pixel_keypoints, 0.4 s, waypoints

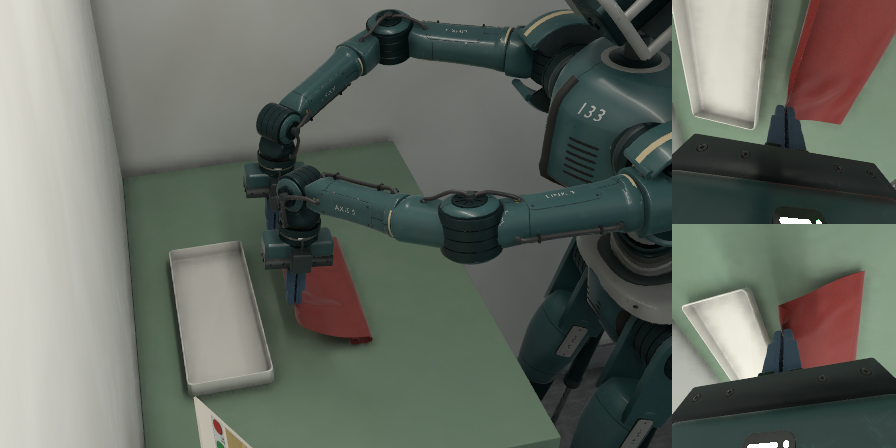R -115 0 1778, -8 83 55, 98 -5 21, 2. L -70 119 1602, -8 83 55, 98 -5 21, 2. Base. Camera 1099, -3 -83 -56

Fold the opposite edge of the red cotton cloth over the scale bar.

R431442510415524508436524511 L451544512456631512433632509 B500500500
